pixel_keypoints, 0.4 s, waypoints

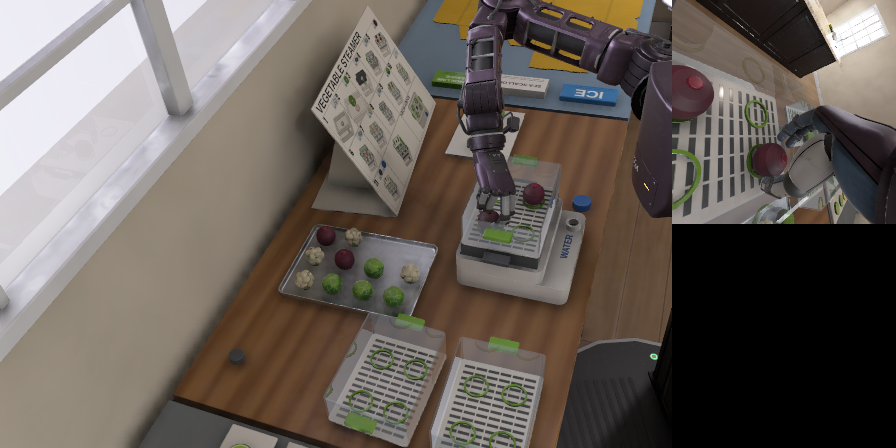R 276 -18 1326, -16 80 58, 38 59 -71, 45, tips 12 10 104, 20 68 106, 5 68 105, -8 34 52, -18 33 49. Base. Camera 1057, -13 -73 -67

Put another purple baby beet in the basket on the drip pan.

R654355472626425479642461474t500500500i500501500m500500500r500500502l500500501
